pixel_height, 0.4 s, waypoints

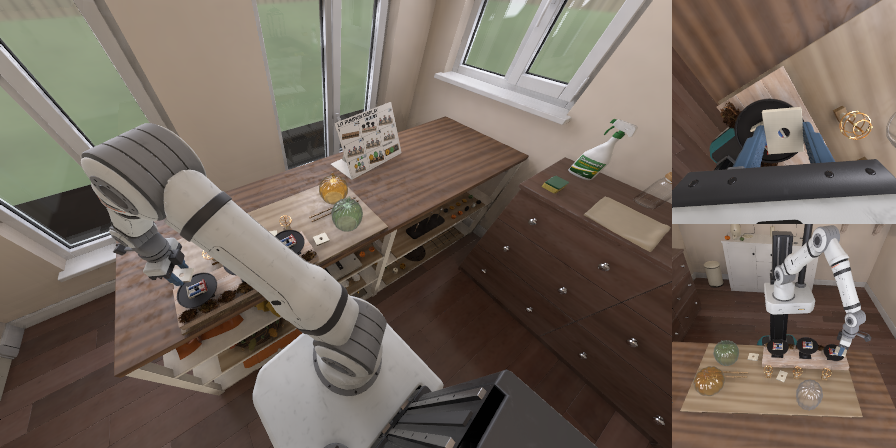R -492 648 350, -2 100 0, -12 -1 99, 46. Base. Head -40 49. Camera 791, 0 76 66, 100 0 0

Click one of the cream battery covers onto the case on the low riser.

R186279149500453498488 B500500500
